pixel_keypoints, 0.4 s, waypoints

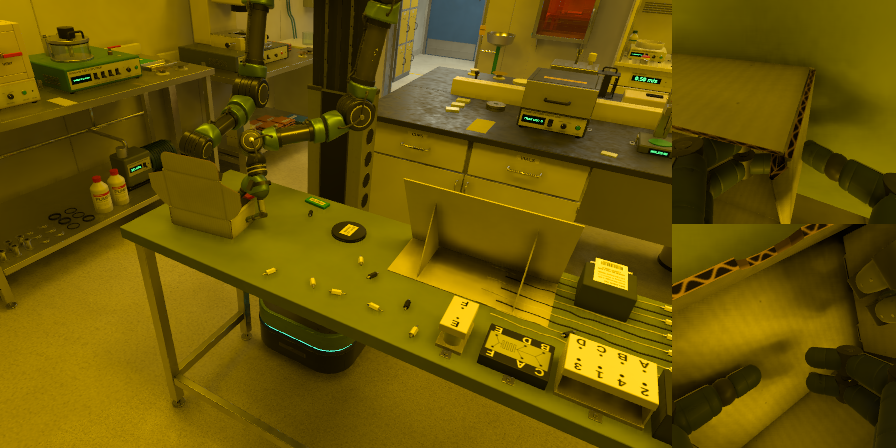R -392 -19 1426, 29 93 23, 69 -4 -72, 34, tips 0 -27 130, 12 25 131, -12 24 131. L -293 -14 1406, -42 88 20, 85 46 -24, 12, tips 0 20 129, 12 -10 129, -12 -7 128. Base. Camera 1608, 4 -85 -52

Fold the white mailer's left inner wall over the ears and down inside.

R359424485368480490381477480t500481506i500500500m500500500 L420440499407494501402490499t500489496i500512492m500513490 B500500500
